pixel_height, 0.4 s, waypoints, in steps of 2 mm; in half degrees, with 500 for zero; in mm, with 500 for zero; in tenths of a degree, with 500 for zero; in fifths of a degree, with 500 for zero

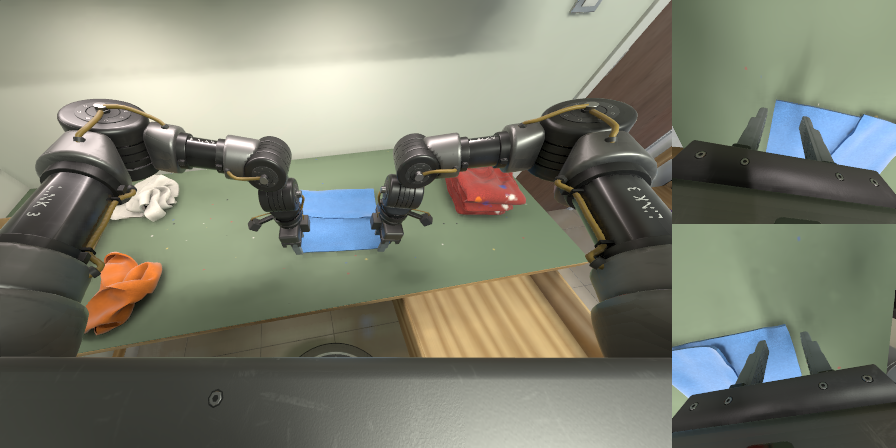R 130 565 345, -7 100 2, 4 2 -100, 46. L -107 565 336, 7 100 2, -4 -2 100, 46. Base. Head 0 54. Camera 1384, 0 81 58, 100 0 0

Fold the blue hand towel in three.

R378242397503500500500 L300246397502499500500 E500500
